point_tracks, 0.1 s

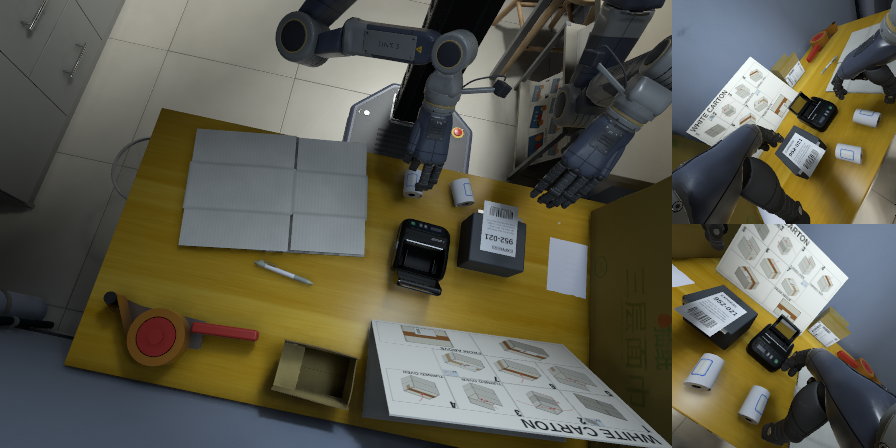R 186 -123 863, -7 30 95, -14 94 -30, 78, tips 15 0 124, 23 93 125, 6 93 125, -10 41 66, -22 39 59. L 409 -98 776, -7 29 95, 60 -75 28, 96, tips 15 12 123, 21 -106 124, 4 -106 125, -13 -107 122, -28 -104 102. Base. Camera 1645, 7 -29 -95
0: (441.8, 135.9, 0.749)
1: (425.4, 143.8, 0.878)
2: (421.7, 185.7, 0.848)
3: (0.015, 0.000, 0.124)
4: (0.023, 0.093, 0.125)
5: (0.006, 0.093, 0.125)
6: (-0.010, 0.041, 0.066)
7: (-0.022, 0.039, 0.059)
10: (594.7, 140.2, 0.661)
11: (565.3, 149.3, 0.792)
12: (537.7, 193.6, 0.760)
13: (0.015, 0.012, 0.123)
14: (0.021, -0.106, 0.124)
15: (0.004, -0.106, 0.125)
16: (-0.013, -0.107, 0.122)
17: (-0.028, -0.104, 0.102)
base: (0.000, 0.000, 0.000)

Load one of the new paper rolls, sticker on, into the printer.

0: (439.6, 140.6, 0.763)
1: (423.7, 147.0, 0.892)
2: (420.3, 188.6, 0.864)
4: (0.023, 0.094, 0.125)
6: (-0.010, 0.041, 0.065)
7: (-0.021, 0.039, 0.060)
10: (594.7, 140.2, 0.661)
11: (565.3, 149.4, 0.792)
12: (537.7, 193.6, 0.760)
